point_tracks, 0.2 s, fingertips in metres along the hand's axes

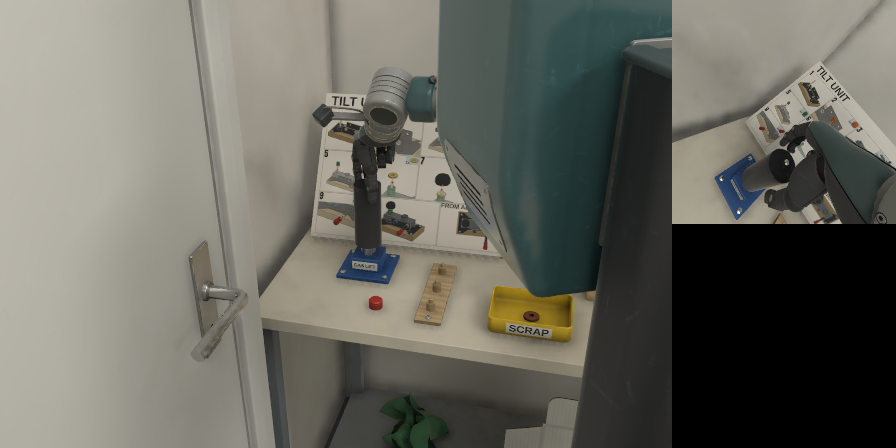R 56 -70 1210, 3 87 49, -16 -48 87, 66, tips 15 6 124, 24 87 126, 6 87 125, -10 41 63, -22 39 57. Base. Camera 666, -4 -89 -46
0: (365.9, 120.5, 1.151)
1: (371.4, 194.6, 1.172)
2: (361.8, 174.0, 1.247)
3 thumb: (0.015, 0.006, 0.124)
4 index: (0.024, 0.087, 0.126)
5 middle: (0.006, 0.087, 0.125)
6 ring: (-0.010, 0.041, 0.063)
7 little: (-0.022, 0.039, 0.057)
base: (0.000, 0.000, 0.000)

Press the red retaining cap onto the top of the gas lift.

0: (365.7, 102.5, 1.137)
1: (371.2, 177.6, 1.159)
2: (361.9, 158.4, 1.232)
3 thumb: (0.015, 0.008, 0.124)
4 index: (0.024, 0.086, 0.126)
5 middle: (0.006, 0.085, 0.125)
6 ring: (-0.010, 0.040, 0.066)
7 little: (-0.021, 0.039, 0.059)
